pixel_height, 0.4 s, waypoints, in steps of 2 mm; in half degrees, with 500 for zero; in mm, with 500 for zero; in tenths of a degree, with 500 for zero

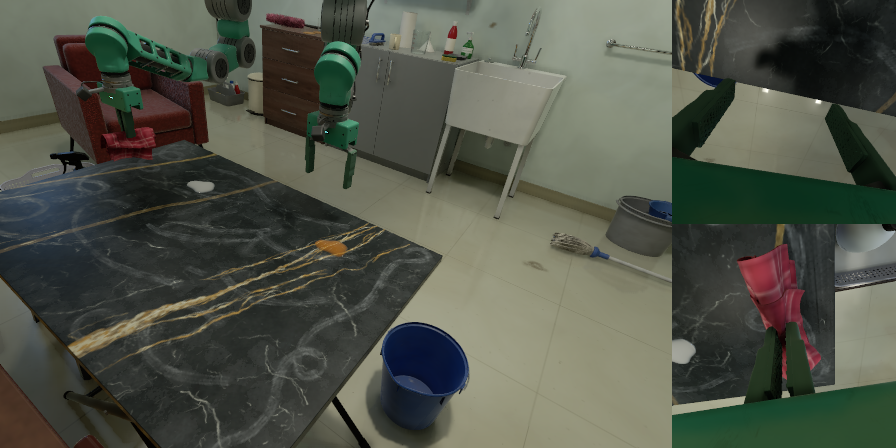R -525 412 965, 0 100 0, -84 0 54, 7. L 18 394 808, 0 100 0, -80 0 60, 104. Base. Camera 1244, 5 55 83, 100 -9 0

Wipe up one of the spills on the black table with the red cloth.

R129137416500500500497 L327174425500500500500 B490618500
